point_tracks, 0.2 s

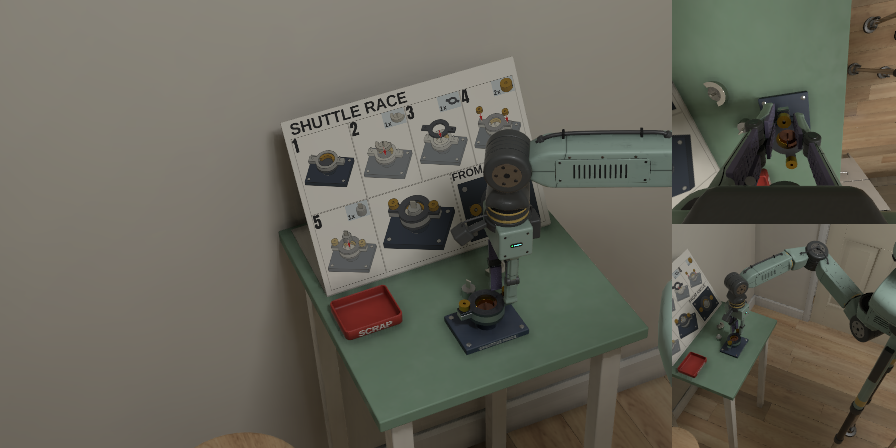R 268 96 1755, 9 76 64, 19 62 -76, 24. Base. Camera 1304, -9 -76 -64
0: (506.5, 226.4, 1.677)
1: (501.7, 275.4, 1.771)
2: (510.3, 293.8, 1.738)
base: (0.000, 0.000, 0.000)

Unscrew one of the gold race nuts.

0: (506.7, 226.4, 1.677)
1: (503.8, 278.6, 1.765)
2: (508.3, 290.4, 1.744)
